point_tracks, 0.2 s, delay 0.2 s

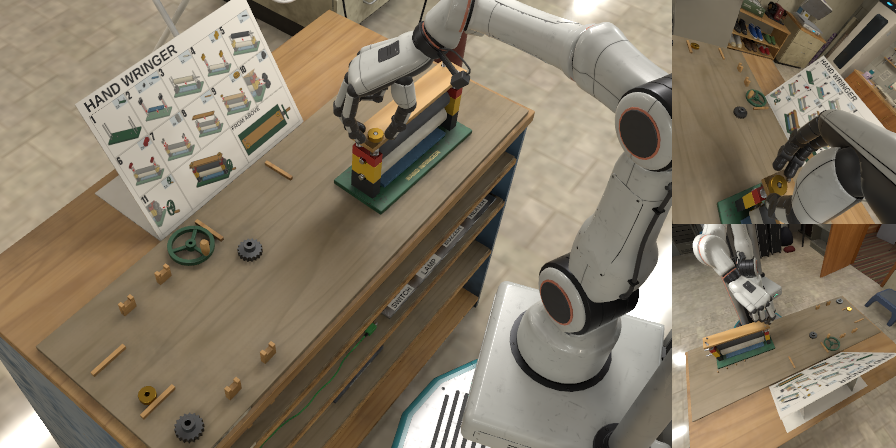R 71 -168 1384, -1 61 79, -100 -3 1, 33, tips 21 39 176, 34 93 178, 9 94 178, -14 58 94, -30 56 85. Camera 1172, 1 -63 -78
0: (377.9, 78.4, 1.290)
1: (389.0, 129.7, 1.384)
2: (359.7, 129.0, 1.385)
3: (0.021, 0.039, 0.176)
4: (0.034, 0.093, 0.178)
5: (0.009, 0.094, 0.178)
6: (-0.014, 0.058, 0.094)
7: (-0.030, 0.056, 0.085)

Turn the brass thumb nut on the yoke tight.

0: (377.7, 78.9, 1.293)
1: (385.3, 127.9, 1.391)
2: (362.7, 132.7, 1.383)
3: (0.022, 0.043, 0.176)
4: (0.034, 0.087, 0.178)
5: (0.009, 0.087, 0.178)
6: (-0.014, 0.057, 0.094)
7: (-0.030, 0.056, 0.084)
